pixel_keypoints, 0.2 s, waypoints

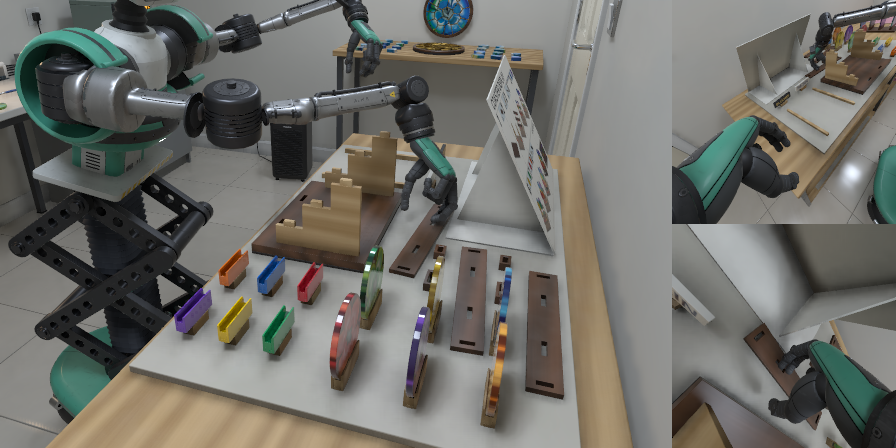R 164 -27 1052, -36 91 19, 91 38 -13, 46, tips 14 16 125, 24 77 125, 7 77 125, -10 40 66, -22 40 59. L 57 -423 1497, -27 95 18, -73 -32 61, 40, tips 15 -19 125, 23 -74 125, 6 -74 125, -10 -40 66, -22 -39 59. Base. Camera 501, 1 -89 -46

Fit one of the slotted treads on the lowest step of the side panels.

R609389498566465499601487498t500500500i502509500m500500500r500500499l500500499 L533203500511267502530272498t500500500r500500500l500500500 B500500500
